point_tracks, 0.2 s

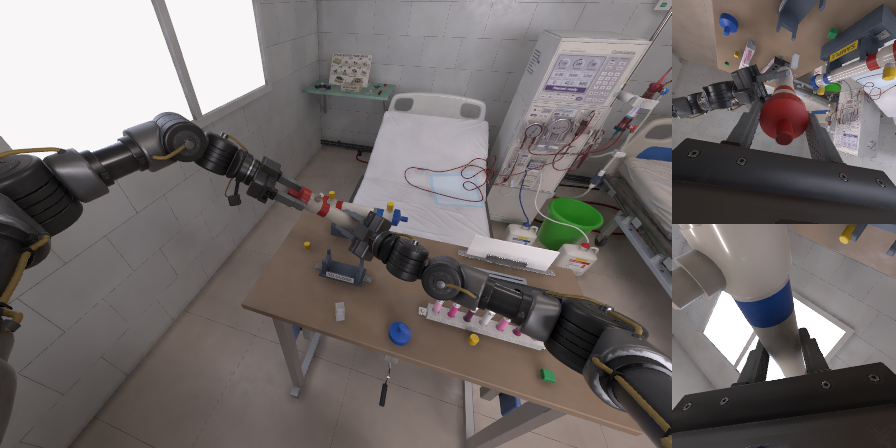R 25 -9 703, -62 -41 67, -48 87 9, 37. L -87 -65 644, 82 41 39, -3 -66 75, 55. Base. Camera 678, 0 -75 -66
0: (376.5, 239.9, 0.623)
1: (349.3, 210.3, 0.701)
2: (339.0, 228.8, 0.706)
10: (253.7, 172.6, 0.597)
11: (300.9, 187.9, 0.672)
12: (298.6, 205.8, 0.616)
base: (0.000, 0.000, 0.000)

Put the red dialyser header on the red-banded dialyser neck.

0: (377.9, 236.7, 0.621)
1: (345.3, 216.2, 0.701)
2: (341.9, 222.8, 0.702)
10: (254.1, 172.7, 0.597)
11: (304.3, 185.0, 0.658)
12: (295.9, 208.5, 0.630)
